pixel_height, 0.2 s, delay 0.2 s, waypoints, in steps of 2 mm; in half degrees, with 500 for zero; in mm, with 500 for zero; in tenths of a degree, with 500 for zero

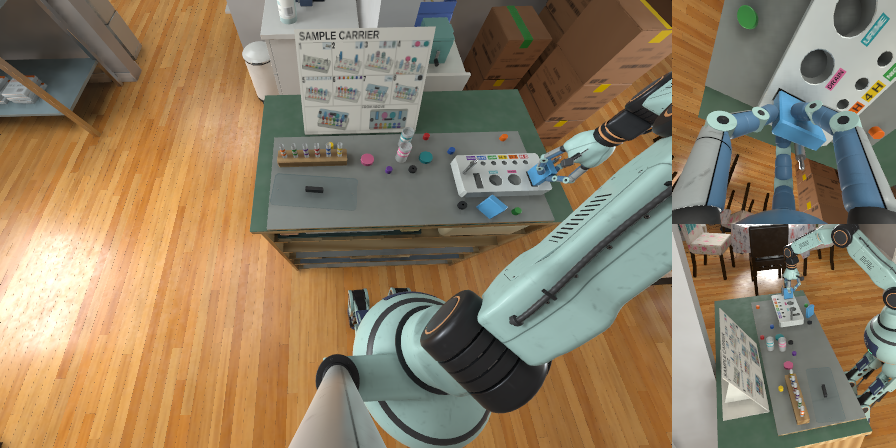R 637 569 384, -1 100 1, -3 -1 100, 17, tips 0 -15 145, 15 8 146, -16 8 146. Base. Camera 1493, 0 93 36, 100 0 0

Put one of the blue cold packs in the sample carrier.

R547173460499501499485t500510495i484494492m516492492 B500500500
